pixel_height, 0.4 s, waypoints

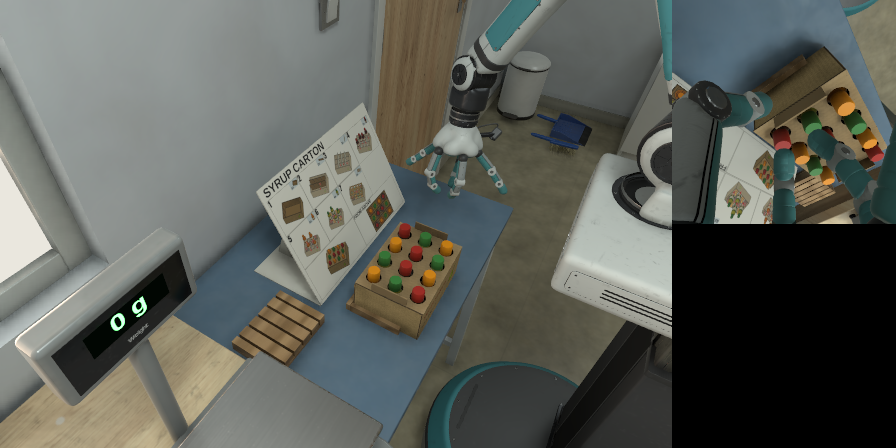R 260 679 843, -7 98 -20, -52 -21 -83, 40, tips 0 -28 147, 112 -36 129, 17 23 147, -16 22 147, -113 -37 129. Base. Camera 870, 1 69 73, 100 -1 0

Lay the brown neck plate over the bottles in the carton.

done
